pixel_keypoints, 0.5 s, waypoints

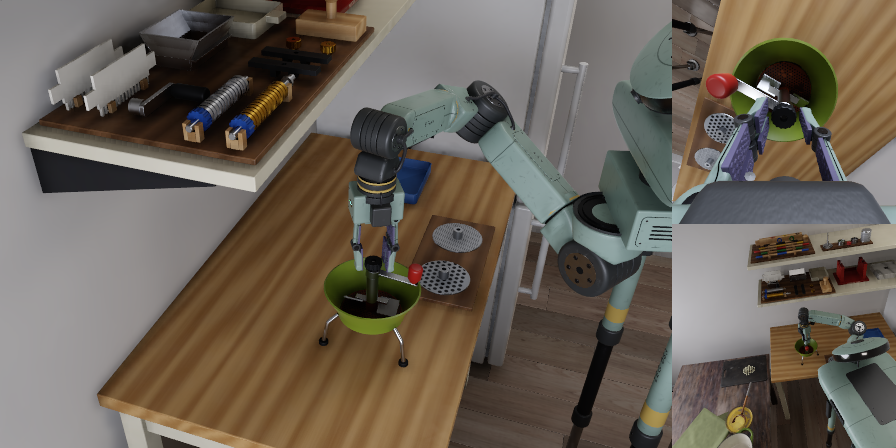R 66 60 1229, 0 82 58, -99 9 -14, 39. Base. Camera 945, 0 -82 -57

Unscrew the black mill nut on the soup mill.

R539464499542549496531549503
